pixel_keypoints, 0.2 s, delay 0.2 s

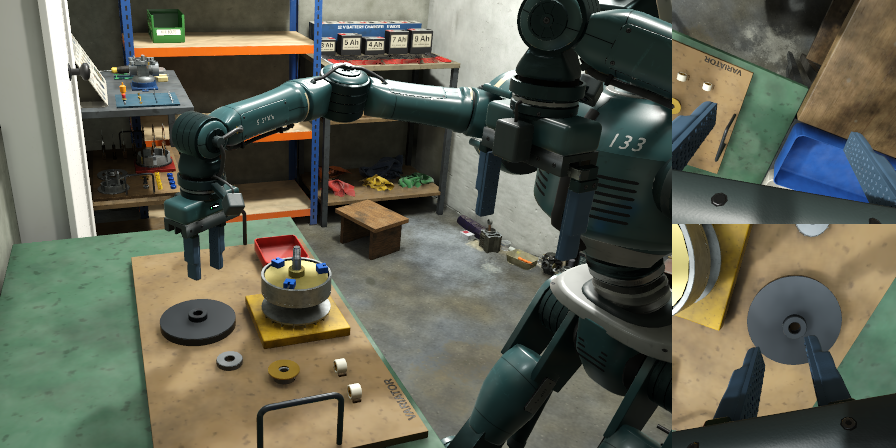R -202 65 1015, -4 91 41, -58 31 -75, 36. L 197 0 688, -4 92 40, 48 37 -79, 110. Base. Camera 599, 4 -91 -41

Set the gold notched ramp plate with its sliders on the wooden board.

R411408491426510491400528492 L704331500 B500500500
